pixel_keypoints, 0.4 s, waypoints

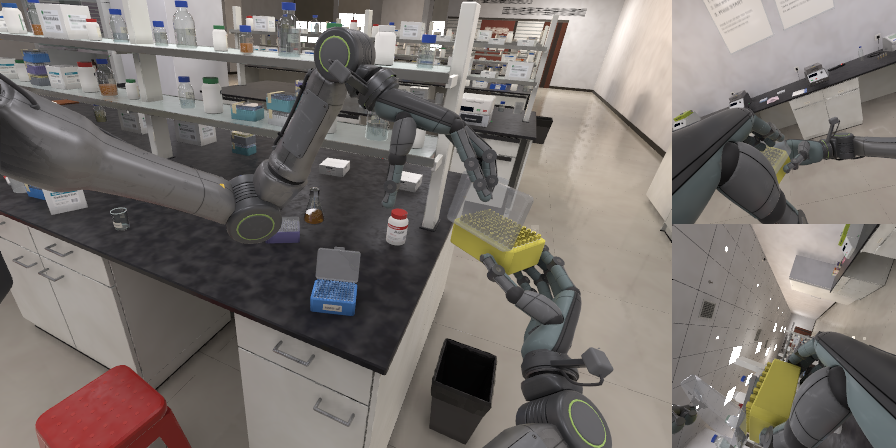R 282 51 585, -42 -74 53, 88 -19 43, 80, tips 18 8 148, 24 106 149, 4 106 149, -15 100 145, -33 102 130. L 144 -43 527, 13 98 17, -95 7 30, 114, tips 18 13 147, 25 -123 149, 5 -125 149, -14 -125 145, -33 -123 122. Camera 669, 4 -88 -47

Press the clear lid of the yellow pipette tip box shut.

R729642500654555505690536495t502532496i500480499m500488499r500500500l500500500 L623347574585470569675457576t500500500i500498499m500501499r500500500l500500500
